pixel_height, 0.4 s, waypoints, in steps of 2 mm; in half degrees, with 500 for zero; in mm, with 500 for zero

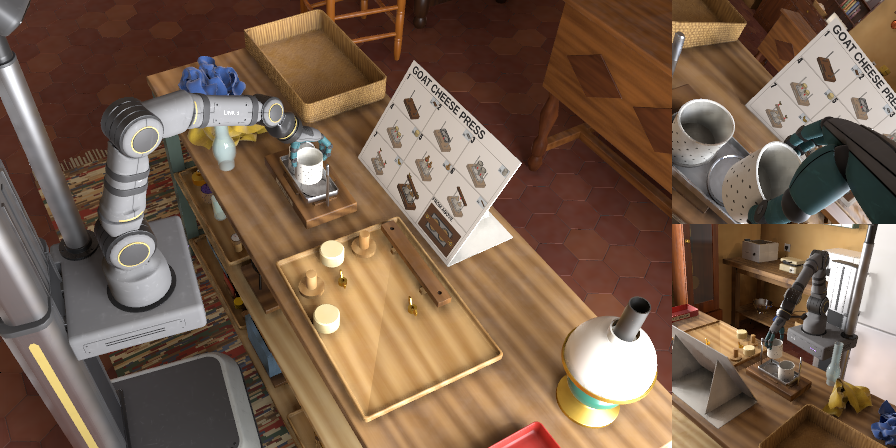R -57 1132 1230, -1 100 0, 90 1 44, 59, tips 12 3 105, 18 74 106, 3 75 105. Camera 2084, 0 74 67, 100 -1 0

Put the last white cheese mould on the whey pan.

R313165455501499499485t501515500i500489500m500495500
